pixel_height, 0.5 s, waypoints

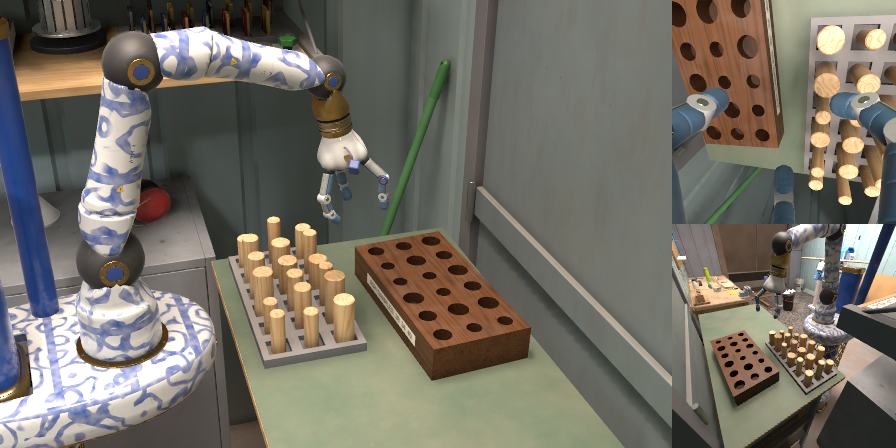R 29 722 1415, 20 98 2, -94 19 27, 85, tips 0 -56 147, 42 24 147, -42 24 147. Base. Camera 989, 0 48 88, 100 0 0

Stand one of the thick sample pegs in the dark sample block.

R333251169524493516468t500520500i488493500m513493500
